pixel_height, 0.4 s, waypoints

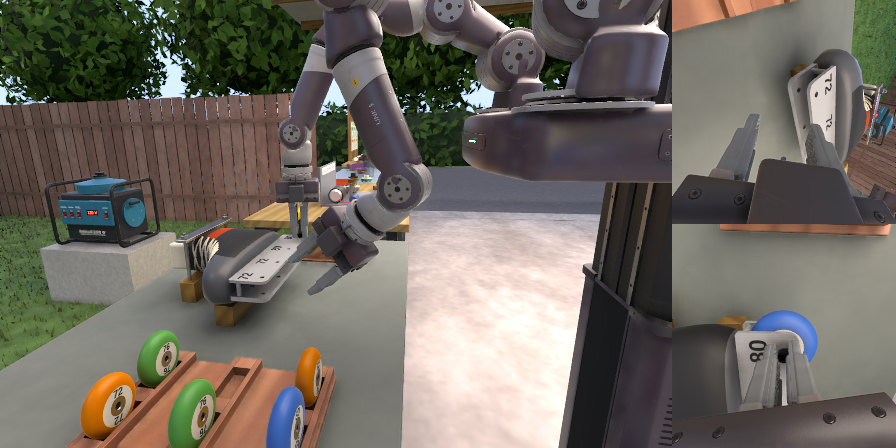R -90 230 827, 0 100 0, 100 0 1, 12. L -52 230 571, -65 69 32, -52 -71 48, 52. Base. Camera 353, -1 25 97, 100 2 0

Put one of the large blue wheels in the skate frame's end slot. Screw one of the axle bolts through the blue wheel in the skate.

R299231122500613500488 L299289127480483464500
